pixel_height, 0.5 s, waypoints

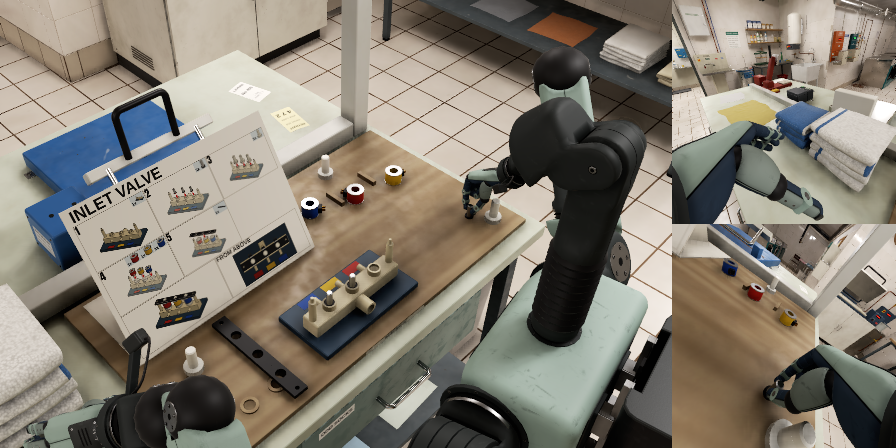R 289 1020 1151, -21 97 -14, -57 -1 82, 1, tips 13 30 105, 13 50 106, 6 37 57, -8 34 51. L -321 784 494, -32 71 62, 89 0 46, 81, tips 13 10 103, 18 -89 104, 3 -90 105, -11 -90 102. Camera 1060, 0 68 73, 100 0 0

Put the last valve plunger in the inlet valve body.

R456197099500473500499t501507498i501492498m500501498r500501498 L073416275
